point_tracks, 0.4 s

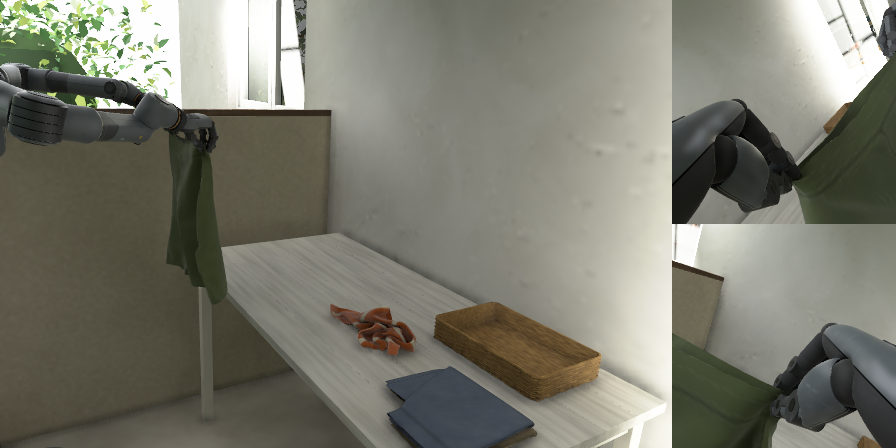R -382 -227 1561, 7 66 75, 69 -57 44, 0, tips 15 38 124, 24 51 125, 6 52 125, -13 47 121. L -560 -320 1852, 41 91 3, -90 40 18, 0, tips 11 -41 121, 23 -47 124, 6 -50 125, -13 -48 121. Base. Camera 1548, 4 -96 -27
0: (190.9, 110.0, 1.472)
1: (199.5, 145.8, 1.557)
2: (205.0, 142.2, 1.566)
3: (0.015, 0.038, 0.124)
4: (0.024, 0.051, 0.125)
5: (0.006, 0.052, 0.125)
6: (-0.013, 0.047, 0.121)
10: (156.1, 96.9, 1.848)
11: (168.4, 130.5, 1.854)
12: (173.4, 127.9, 1.850)
13: (0.011, -0.041, 0.121)
14: (0.023, -0.047, 0.124)
15: (0.006, -0.050, 0.125)
16: (-0.013, -0.048, 0.121)
base: (0.000, 0.000, 0.000)

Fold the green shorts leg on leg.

0: (190.0, 109.5, 1.470)
1: (198.6, 145.3, 1.555)
2: (204.2, 141.7, 1.564)
3: (0.023, 0.078, 0.103)
4: (0.022, 0.025, 0.112)
5: (0.006, 0.040, 0.118)
6: (-0.012, 0.047, 0.121)
10: (155.2, 96.4, 1.846)
11: (167.7, 130.0, 1.852)
12: (172.6, 127.4, 1.848)
13: (0.022, -0.073, 0.104)
14: (0.022, -0.026, 0.112)
15: (0.006, -0.037, 0.118)
16: (-0.012, -0.048, 0.121)
